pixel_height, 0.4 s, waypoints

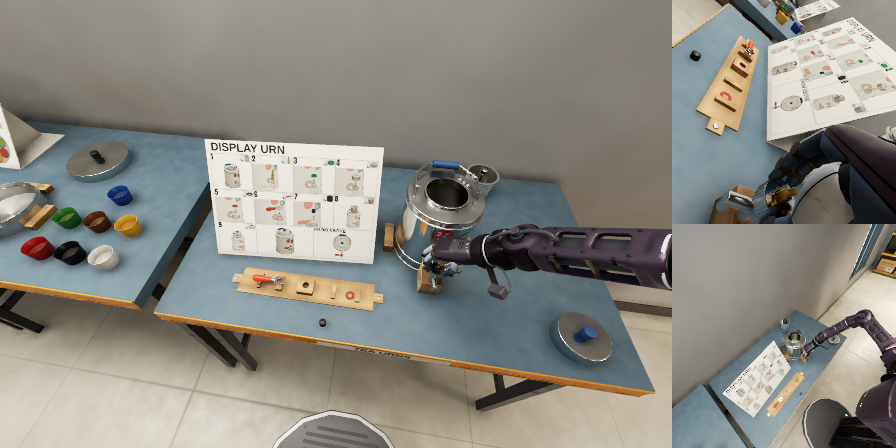R 226 578 333, -4 99 9, -86 -8 51, 25, tips 11 18 104, 21 55 106, 5 56 105, -8 34 53, -18 33 48. Base. Camera 675, 0 78 63, 100 0 0

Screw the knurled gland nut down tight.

R435267097502605501485t504519495i498490497m500491496r500500497l500500497 B500500500
